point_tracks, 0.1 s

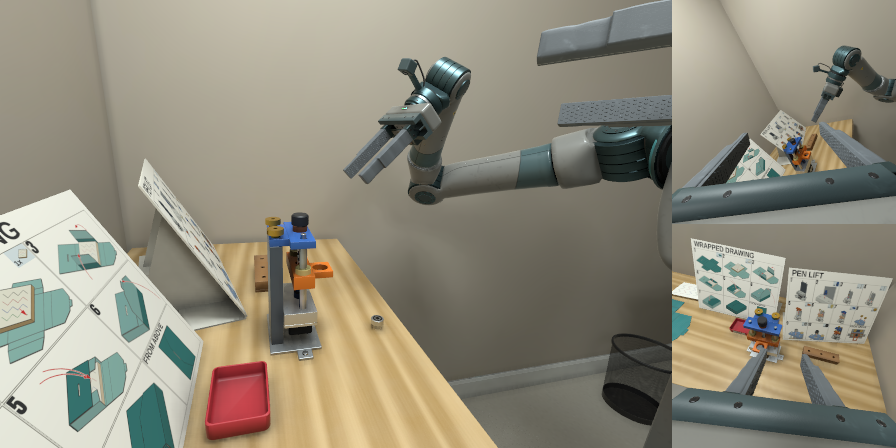R 44 -99 639, -69 72 -7, -37 -26 89, 62. L 217 -130 312, -75 -14 65, 63 14 76, 128. Base. Camera 358, 4 -96 -28
0: (399.6, 128.5, 0.648)
1: (367.5, 174.6, 0.603)
2: (349.1, 169.2, 0.676)
10: (768.1, 63.5, 0.234)
11: (571.9, 115.2, 0.368)
12: (555.0, 41.8, 0.255)
base: (0.000, 0.000, 0.000)

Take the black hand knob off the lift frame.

0: (387.2, 115.1, 0.584)
1: (352.9, 171.6, 0.554)
2: (339.0, 166.4, 0.622)
10: (769.1, 63.1, 0.233)
11: (572.4, 114.9, 0.367)
12: (555.5, 41.0, 0.255)
